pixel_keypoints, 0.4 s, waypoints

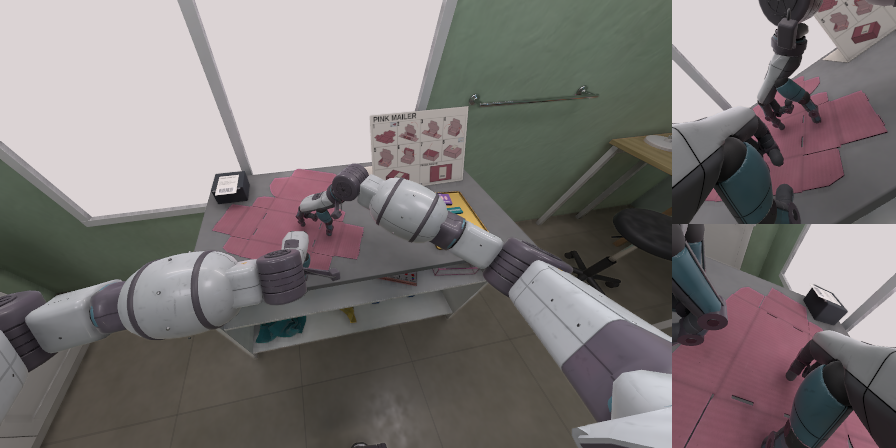R -73 11 804, 0 66 75, -92 -30 27, 57, tips 21 5 154, 21 111 154, 8 54 93. L -99 112 663, -2 53 85, 15 84 -52, 16, tips 24 -31 133, 26 -81 135, 8 -54 93. Base. Head -8 49. Camera 635, 0 -66 -75

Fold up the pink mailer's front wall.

R479471516492511514471501514t499500500i500500500m500500500 L462530515466563516466551509t500497500i500501500m500500500 B500500500
